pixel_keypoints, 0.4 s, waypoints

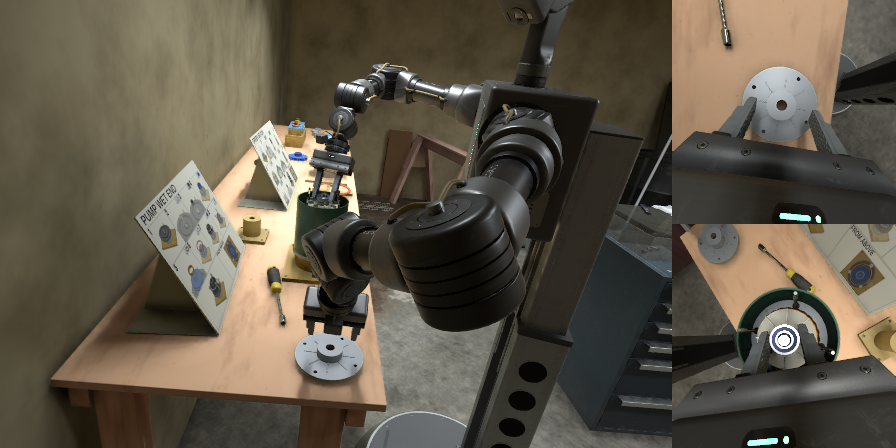R -34 -77 1117, -26 96 -9, -93 -23 28, 38. L -6 210 805, -6 64 77, 99 13 -3, 74. Base. Camera 575, 10 -92 -39

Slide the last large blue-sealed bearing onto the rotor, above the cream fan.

R498395501499461500475453503 L498612502517661502472652501 B500500500
